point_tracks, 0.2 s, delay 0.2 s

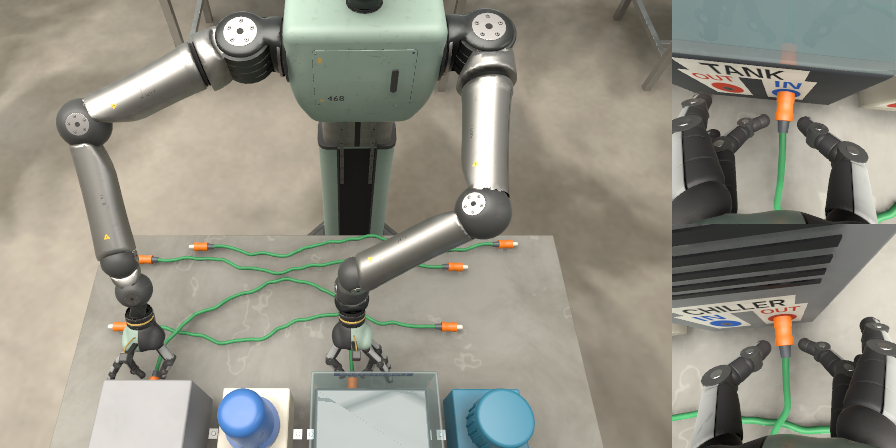R -436 352 1199, 0 90 44, -100 -2 4, 31, tips 0 -24 144, 23 88 140, 0 24 146, -23 91 139. L 39 350 1193, 2 91 41, -100 2 1, 31, tips 0 25 144, 23 -85 142, 0 -24 146, -23 -85 142. Base. Camera 1286, -1 -50 -86
0: (142.1, 330.9, 1.146)
1: (161.4, 371.9, 1.198)
2: (140.1, 371.3, 1.200)
3: (0.000, -0.024, 0.144)
4: (0.023, 0.088, 0.140)
5: (0.000, 0.024, 0.146)
6: (-0.023, 0.091, 0.139)
10: (351.1, 329.5, 1.144)
11: (340.6, 371.7, 1.193)
12: (362.4, 371.3, 1.193)
13: (0.000, 0.025, 0.144)
14: (0.023, -0.085, 0.142)
15: (0.000, -0.024, 0.146)
16: (-0.023, -0.085, 0.142)
base: (0.000, 0.000, 0.000)

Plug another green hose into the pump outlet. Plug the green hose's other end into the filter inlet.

0: (139.3, 311.2, 1.121)
1: (153.8, 355.1, 1.173)
2: (131.5, 349.4, 1.181)
3: (0.000, -0.029, 0.145)
4: (0.023, 0.101, 0.130)
5: (0.000, 0.026, 0.146)
6: (-0.023, 0.099, 0.133)
10: (356.6, 309.5, 1.119)
11: (350.7, 354.1, 1.169)
12: (374.3, 349.1, 1.174)
13: (0.000, 0.028, 0.144)
14: (0.023, -0.102, 0.130)
15: (0.000, -0.026, 0.147)
16: (-0.023, -0.102, 0.130)
